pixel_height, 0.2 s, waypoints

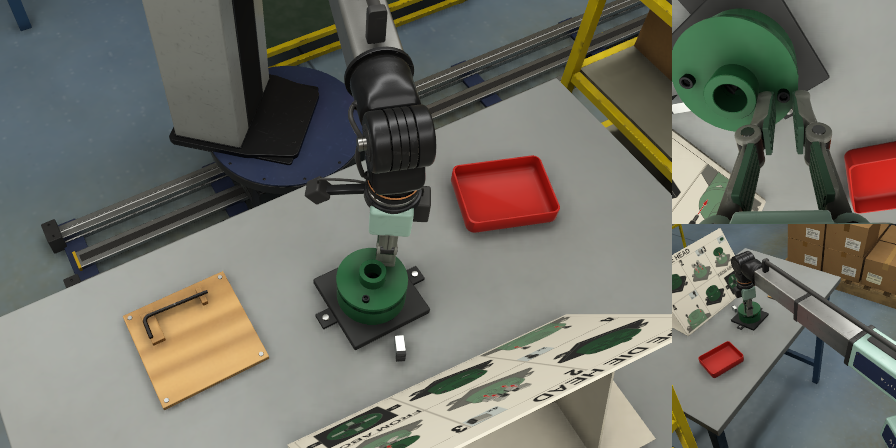R 74 870 551, 0 100 0, 7 0 100, 14. Base. Camera 944, 1 83 56, 100 -1 0

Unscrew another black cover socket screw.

R385247074500469500486 B500500500
